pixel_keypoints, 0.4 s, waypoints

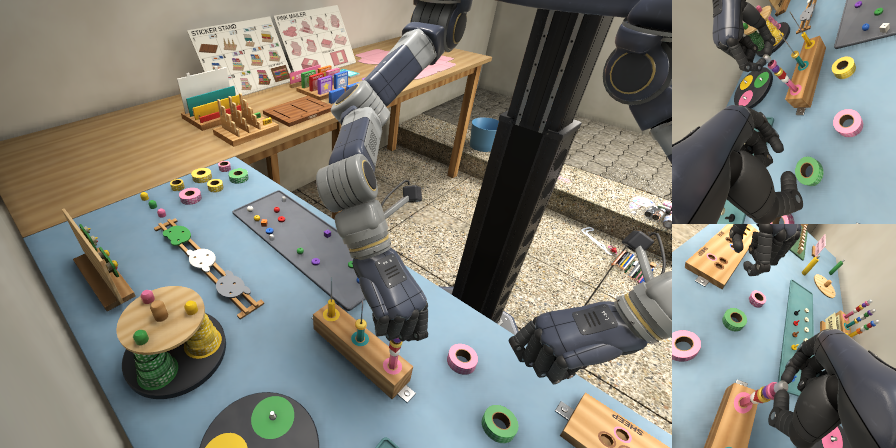R 93 161 599, 1 80 60, 55 50 -67, 2, tips 18 33 106, 18 57 108, 7 44 66, -10 42 59, -21 40 54. L 295 200 561, -3 78 62, 99 9 -6, 13, tips 18 -27 107, 17 -67 108, 7 -44 74, -10 -40 66, -21 -39 59. Base. Camera 1444, 0 -79 -62

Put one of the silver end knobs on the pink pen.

R566575507556653504564665509t500501499i500497499m500500500r500500501l500500500 L740626500719710500691705500t500500501i500500500m500500500r500500500l500500500 B500500500
